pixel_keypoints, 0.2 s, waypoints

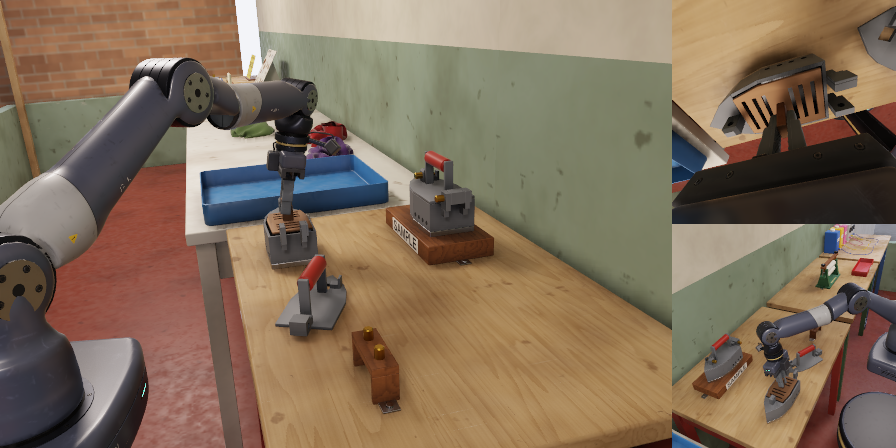R -105 -35 1222, -12 95 29, 21 31 -93, 12. Base. Camera 471, -6 -94 -33

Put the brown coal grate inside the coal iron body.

R455402505449484501450488510 B500500500
